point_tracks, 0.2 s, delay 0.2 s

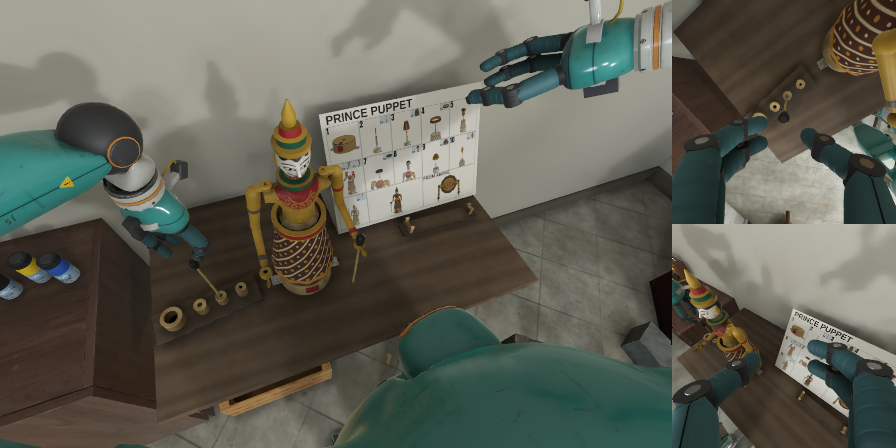R 204 -189 433, -70 -4 71, 53 -70 48, 48, tips 0 -33 146, 12 32 147, -12 32 146. L -251 41 526, -5 55 84, 95 28 -13, 33, tips 0 26 146, 12 -25 146, -12 -25 146. Base. Camera 709, 3 -57 -82
0: (601.7, 51.5, 0.347)
1: (478.6, 95.1, 0.416)
2: (493.9, 70.4, 0.449)
3: (0.000, -0.033, 0.146)
4: (0.012, 0.032, 0.147)
5: (-0.012, 0.032, 0.146)
10: (149.8, 204.7, 0.426)
11: (196.4, 253.0, 0.523)
12: (167.3, 243.7, 0.529)
13: (0.000, 0.026, 0.146)
14: (0.012, -0.025, 0.146)
15: (-0.012, -0.025, 0.146)
base: (0.000, 0.000, 0.000)

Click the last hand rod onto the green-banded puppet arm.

0: (602.0, 51.5, 0.347)
1: (478.7, 95.1, 0.416)
2: (494.0, 70.4, 0.449)
10: (151.7, 205.8, 0.430)
11: (197.5, 253.4, 0.527)
12: (168.7, 244.3, 0.533)
